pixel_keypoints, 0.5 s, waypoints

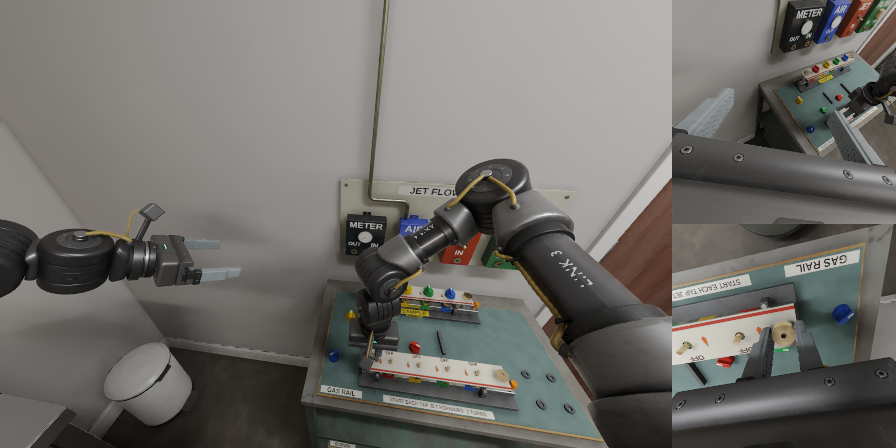R 86 336 575, 0 84 55, -99 -5 9, 25. L -245 73 486, 65 9 75, 67 40 -63, 110. Base. Camera 714, 0 -84 -55

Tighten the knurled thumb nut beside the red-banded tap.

R536653500539699491526689508 L318550500 B500500500
